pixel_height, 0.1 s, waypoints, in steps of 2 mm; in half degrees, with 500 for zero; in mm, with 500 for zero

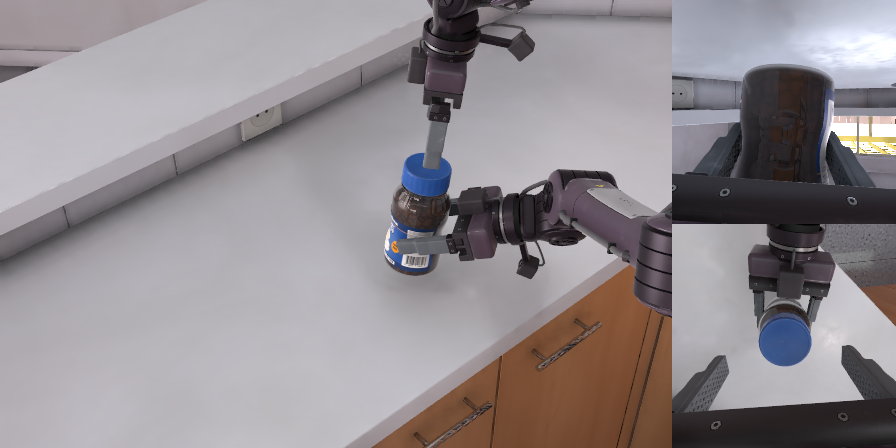R 99 772 1048, -12 99 -6, -11 -7 -99, 110. L 75 930 1040, -92 31 25, -29 -9 -95, 74. Camera 1949, -2 66 75, 100 4 0

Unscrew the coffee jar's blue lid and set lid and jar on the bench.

R433133588500500499487 L413227511501499499490
